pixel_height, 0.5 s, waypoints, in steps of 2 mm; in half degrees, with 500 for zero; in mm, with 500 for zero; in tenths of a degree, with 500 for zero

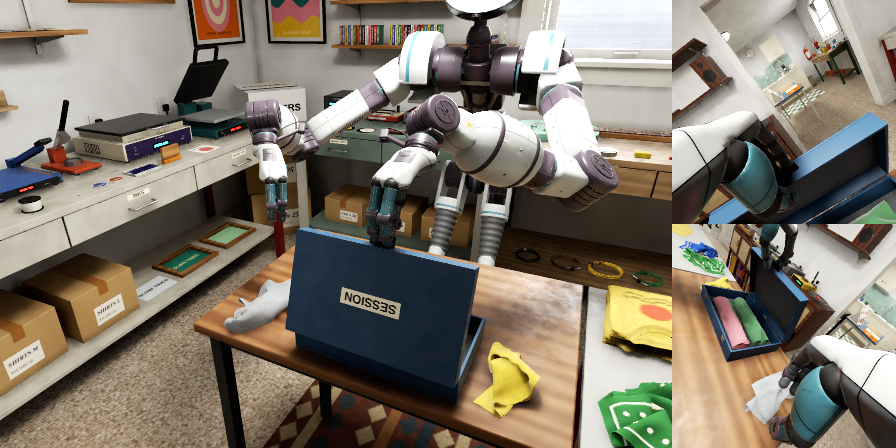R -159 458 1084, 0 100 -1, 13 -1 -99, 44, tips 21 26 153, 30 90 154, 6 90 154. L 85 374 763, -13 95 -27, 47 30 83, 27, tips 21 -34 153, 30 -82 155, 6 -82 155. Base. Camera 1456, -1 42 91, 100 2 0

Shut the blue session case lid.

R278210498500500500499t500500500i500500500m500500500 L386233540500500500501t500499500i500501500m500501499 B500500500
